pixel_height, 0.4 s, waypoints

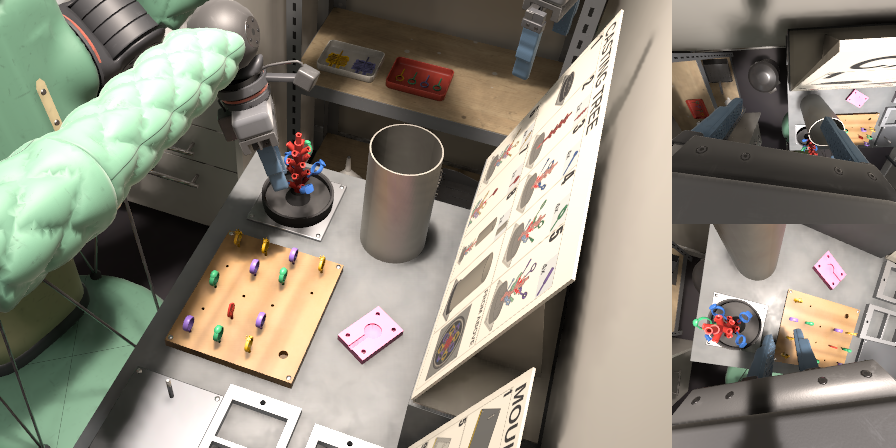R -46 745 724, 32 93 -20, 11 -24 -96, 28. L 294 578 807, 0 100 0, -58 0 -81, 110. Camera 899, 3 76 65, 100 -5 0

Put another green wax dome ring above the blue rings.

R270256068525548471500 L542045321500500500500
